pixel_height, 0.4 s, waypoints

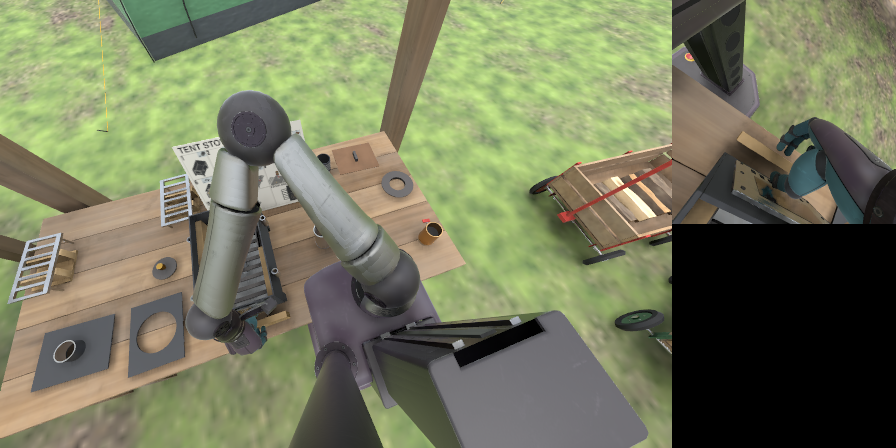R -222 695 25, -15 89 43, 29 46 -84, 31, tips 15 24 124, 24 70 125, 6 70 125, -10 40 66, -21 39 59. Base. Camera 801, 0 90 44, 100 0 0

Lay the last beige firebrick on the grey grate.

R262323055500499499501t500500500i500500500m500500500r500500500l500500499
